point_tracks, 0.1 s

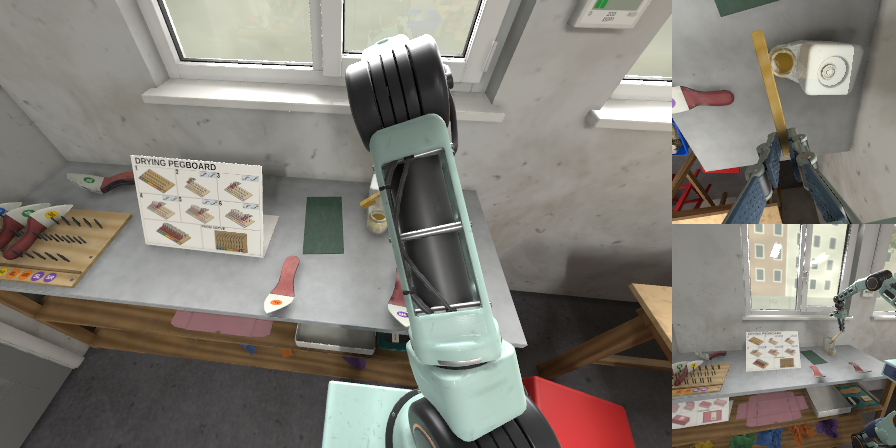R 201 -144 780, 32 61 72, -3 -75 66, 13. Base. Head 6 49. Camera 764, 0 -66 -75
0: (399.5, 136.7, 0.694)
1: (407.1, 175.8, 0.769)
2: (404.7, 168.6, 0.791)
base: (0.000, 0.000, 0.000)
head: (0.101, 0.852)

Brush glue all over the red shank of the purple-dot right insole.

0: (389.9, 137.7, 0.703)
1: (405.1, 173.5, 0.775)
2: (403.1, 167.0, 0.794)
head: (0.098, 0.850)
